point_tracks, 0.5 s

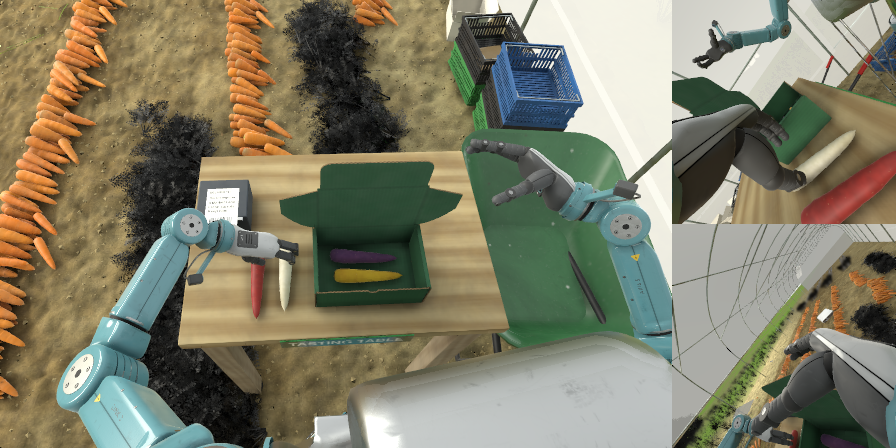R 248 -86 690, -99 7 -13, -13 -82 55, 96, tips 15 -12 123, 21 106 124, 4 106 125. L -132 79 923, 23 36 91, -97 12 19, 53, tips 15 -12 125, 21 -81 125, 4 -81 125. Base. Camera 929, 4 -50 -86
0: (553.9, 166.5, 0.705)
1: (498.6, 198.3, 0.658)
2: (475.3, 145.0, 0.722)
3: (0.015, -0.012, 0.123)
4: (0.021, 0.106, 0.124)
5: (0.004, 0.106, 0.125)
10: (252.8, 241.8, 0.814)
11: (259.2, 260.9, 0.930)
12: (290.8, 257.3, 0.916)
13: (0.015, -0.012, 0.125)
14: (0.021, -0.081, 0.125)
15: (0.004, -0.081, 0.125)
base: (0.000, 0.000, 0.000)

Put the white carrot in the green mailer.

0: (553.9, 166.5, 0.705)
1: (498.6, 198.3, 0.658)
2: (475.2, 145.0, 0.722)
10: (261.7, 249.0, 0.858)
11: (270.2, 266.1, 0.972)
12: (293.5, 263.6, 0.961)
13: (0.015, -0.021, 0.125)
14: (0.021, -0.071, 0.125)
15: (0.004, -0.072, 0.125)
